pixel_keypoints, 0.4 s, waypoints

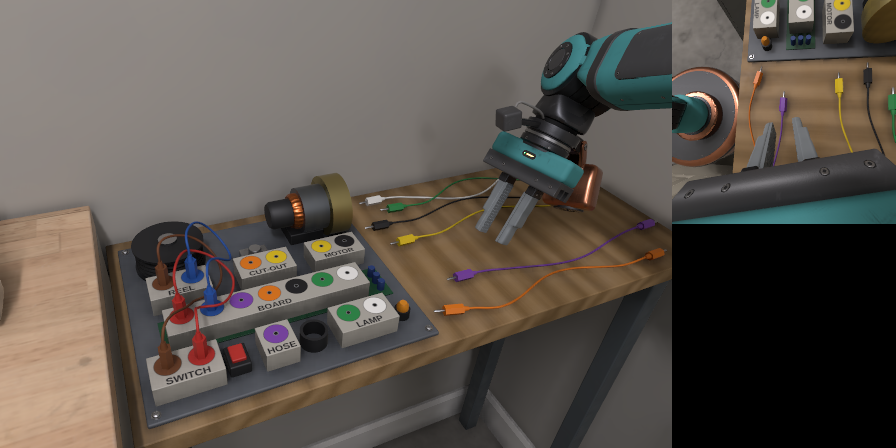R 216 7 708, -44 87 23, -60 -48 64, 24. Camera 461, 5 -82 -57

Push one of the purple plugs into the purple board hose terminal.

R684453486642577504624547511
